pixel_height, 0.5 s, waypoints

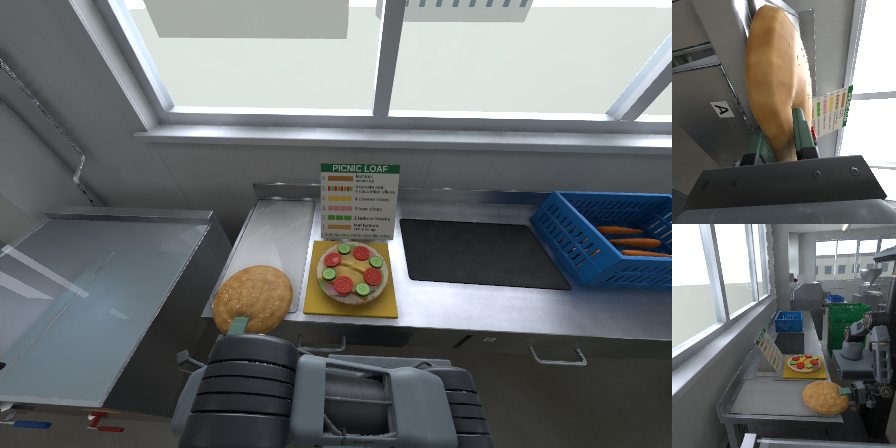R -252 625 226, 3 19 98, 1 -98 19, 23. Base. Camera 648, 0 72 70, 100 0 0

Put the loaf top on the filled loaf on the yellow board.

R240322035492500500495 B500500500
